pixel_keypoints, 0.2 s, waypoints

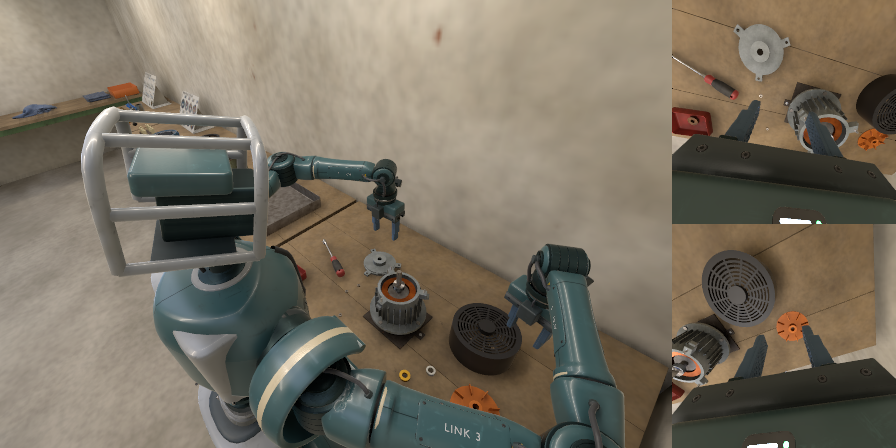R 405 230 650, 9 78 62, 51 50 -70, 50. L 158 23 968, 11 79 61, 67 39 -63, 64. Base. Camera 869, -10 -79 -61

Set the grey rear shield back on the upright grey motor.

R706606500 L545475564556526561536511558 B500500500
